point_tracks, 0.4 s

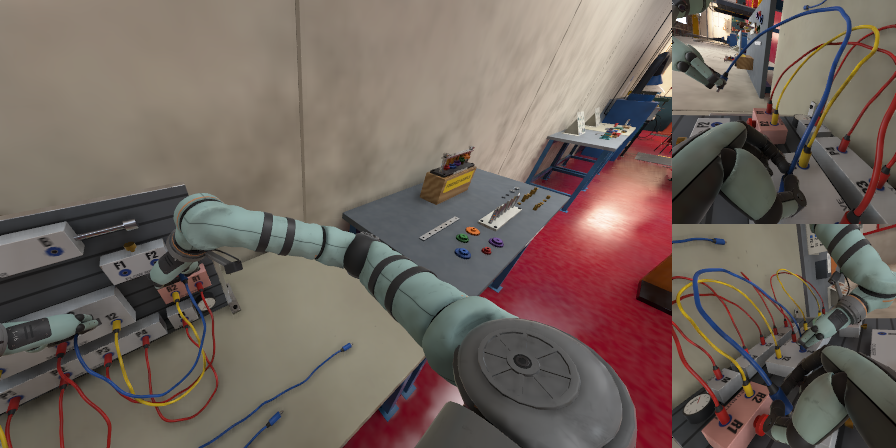R -324 111 474, -28 35 90, -79 45 -42, 2, tips 15 28 91, 15 48 92, 6 38 52. L -498 210 437, -36 40 84, -79 35 -50, 1, tips 16 -28 91, 16 -45 92, 6 -37 57. Base. Head -38 31. Camera 638, 5 -82 -57
0: (157.1, 265.5, 0.366)
1: (187.4, 272.7, 0.478)
2: (176.0, 278.6, 0.469)
3: (0.015, 0.028, 0.091)
4: (0.015, 0.048, 0.092)
5: (0.006, 0.038, 0.052)
10: (31.8, 331.0, 0.336)
11: (72.2, 333.6, 0.432)
12: (86.9, 327.3, 0.442)
13: (0.016, -0.028, 0.091)
14: (0.016, -0.045, 0.092)
15: (0.006, -0.037, 0.057)
base: (0.000, 0.000, 0.000)
head: (-0.656, 0.541)

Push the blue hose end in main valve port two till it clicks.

0: (157.0, 265.3, 0.367)
1: (186.7, 273.0, 0.479)
2: (176.6, 278.2, 0.470)
3: (0.016, 0.037, 0.086)
4: (0.017, 0.038, 0.086)
5: (0.005, 0.038, 0.052)
10: (32.5, 329.0, 0.338)
11: (72.7, 332.0, 0.434)
12: (86.9, 325.9, 0.445)
13: (0.016, -0.037, 0.087)
14: (0.018, -0.038, 0.088)
15: (0.006, -0.037, 0.053)
